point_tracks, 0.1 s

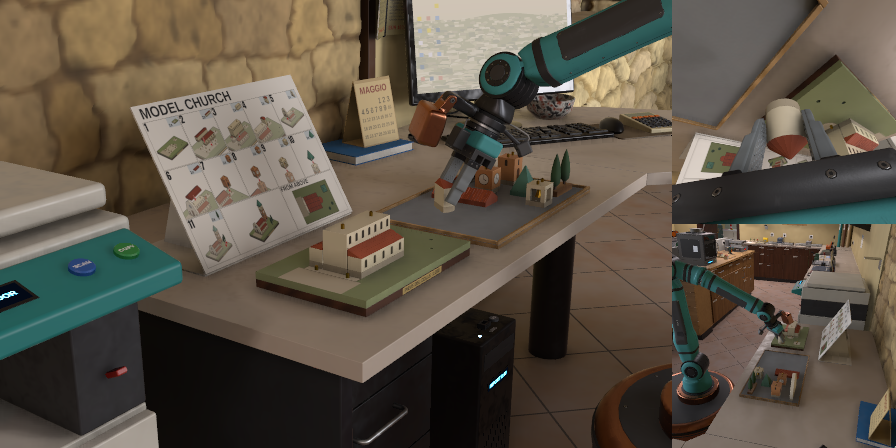R 197 -54 1599, -47 87 14, 29 30 -91, 41. Camera 535, -1 -95 -31
0: (479.3, 132.5, 1.582)
1: (439.5, 187.9, 1.627)
2: (453.2, 197.3, 1.572)

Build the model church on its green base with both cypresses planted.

0: (453.8, 135.0, 1.560)
1: (415.8, 194.3, 1.584)
2: (432.6, 201.2, 1.543)
